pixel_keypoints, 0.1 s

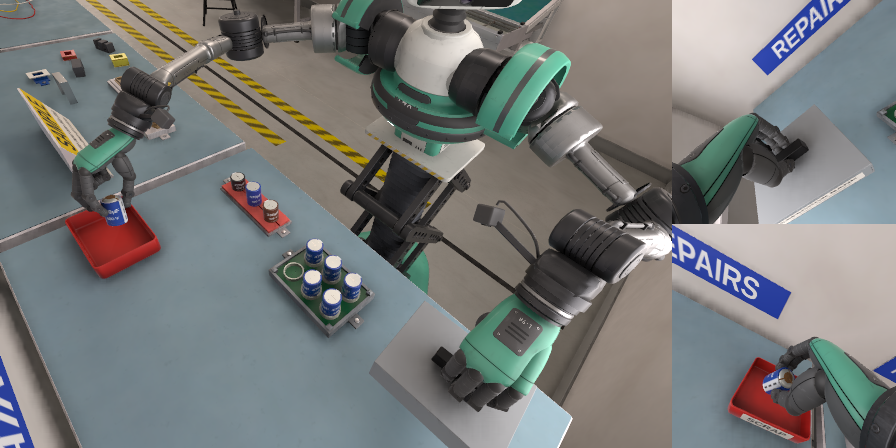R -418 -37 647, -9 85 52, -69 33 -65, 26, tips 15 26 124, 25 66 125, 7 68 126, -10 43 56, -22 42 51. L 162 191 452, -9 66 74, 72 -47 51, 9, tips 15 -34 123, 21 -59 126, 5 -58 126, -12 -58 122, -28 -54 109. Base. Camera 1453, 10 -66 -74

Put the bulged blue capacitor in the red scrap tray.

R252381518278469506259476522t505543479i496477492m498477490r500500500l500500500 L662656499626708494618724505t501465482i498527487m500513493r500504498l500500500 B500500500
